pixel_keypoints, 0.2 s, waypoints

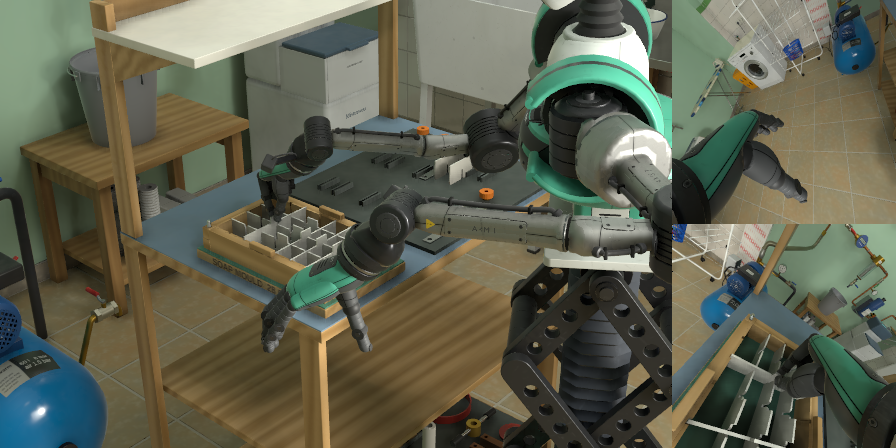R -118 -19 2062, -2 87 49, -68 -37 63, 0, tips 15 41 125, 16 54 126, 7 44 64, -10 42 57, -22 41 52. L -21 147 1361, 3 88 47, 98 8 -20, 96, tips 15 12 123, 21 -106 124, 4 -106 125, -13 -107 122, -28 -104 102. Base. Camera 1833, -3 -88 -47

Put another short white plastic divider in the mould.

R438404501442490501435484501t500500499i500500500m500500500r500501500l501499501 L479549501527676500440663501 B500500501
